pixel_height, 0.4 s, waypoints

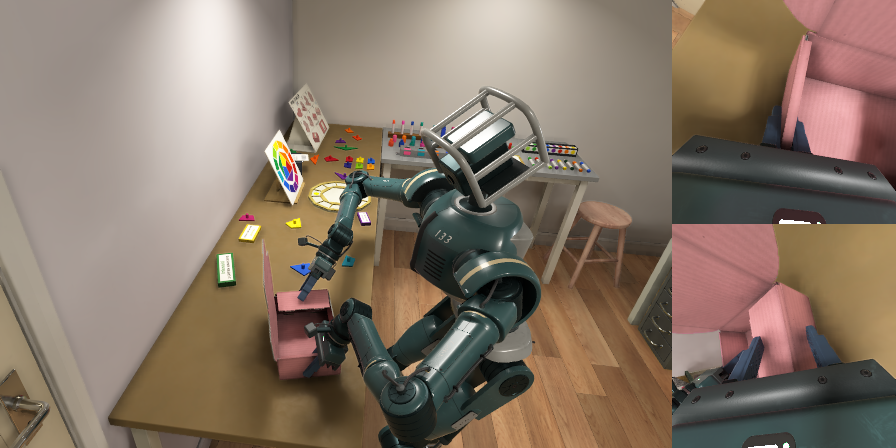R -60 838 962, -51 66 -55, -11 58 81, 60. L -29 889 740, -53 85 -9, -17 0 99, 9. Base. Camera 916, 2 52 85, 100 -5 0

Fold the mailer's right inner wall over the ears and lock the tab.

R301298068534500505491 L307369023500500503496 B500500500
